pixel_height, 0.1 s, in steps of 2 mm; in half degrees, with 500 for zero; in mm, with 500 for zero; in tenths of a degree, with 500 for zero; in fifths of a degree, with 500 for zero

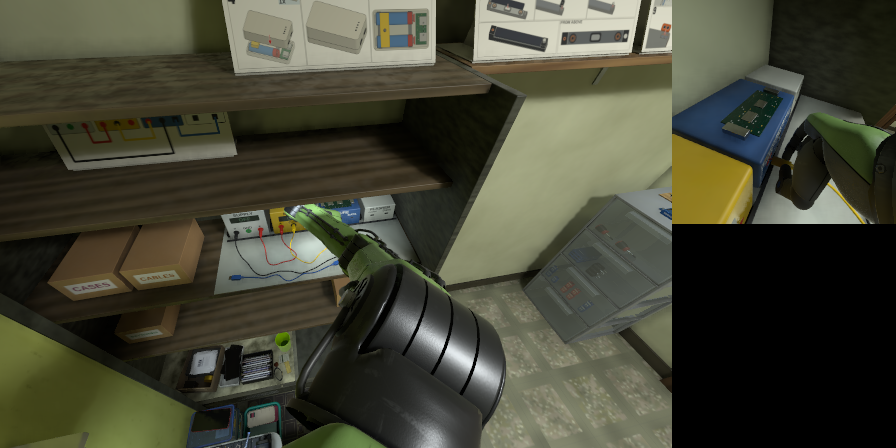R -30 671 659, -12 93 34, 98 5 19, 0, tips 15 35 106, 19 56 109, 7 45 63, -11 43 56. Base. Head -63 45. Camera 1650, 0 71 71, 100 0 0

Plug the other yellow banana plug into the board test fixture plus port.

R326224489500500501501t505515492i503484489m500500500r500500500 B500500500 E500500
